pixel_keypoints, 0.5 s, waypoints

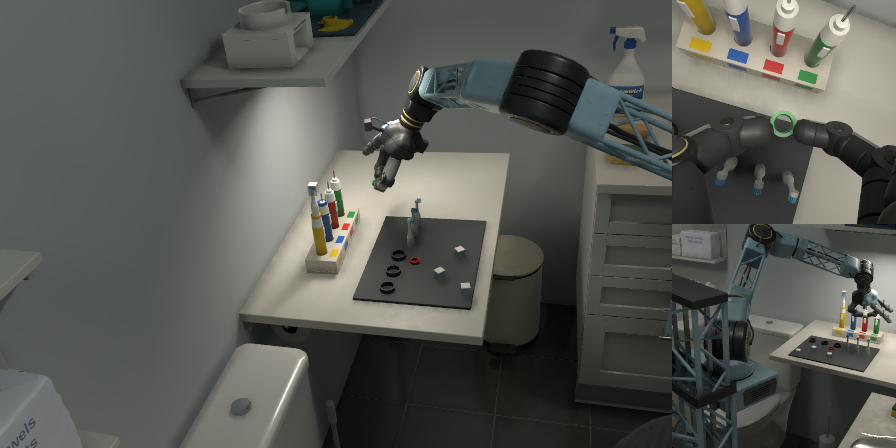R 104 -108 1685, -40 72 56, 3 -61 79, 16, tips 0 -21 158, 30 116 165, 0 18 160, -30 109 169. Base. Camera 1800, -12 -84 -52

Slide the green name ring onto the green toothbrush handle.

R529352529510412529509405522t500504498i500493504m500494497r500489506 B500500500
